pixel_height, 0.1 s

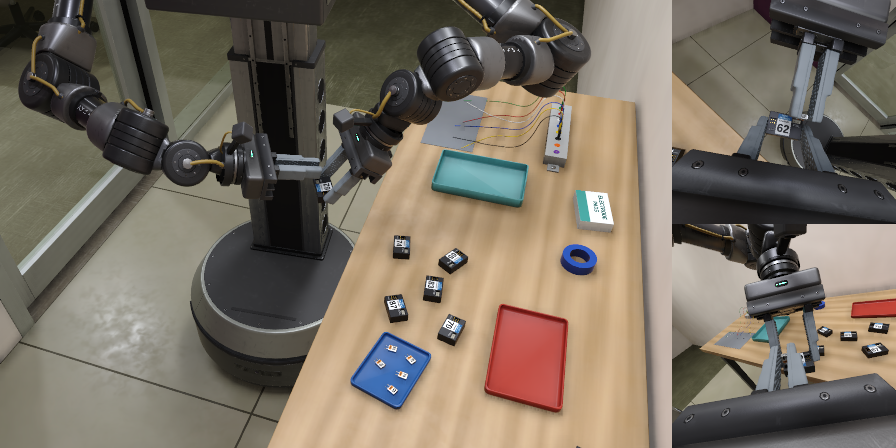R -44 634 806, 94 24 23, 21 10 -97, 10. L -17 666 800, -62 79 -5, -22 -11 97, 44. Camera 803, -1 69 73, 100 1 0

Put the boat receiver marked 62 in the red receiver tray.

R311170164502502489490 L328184138500500500490
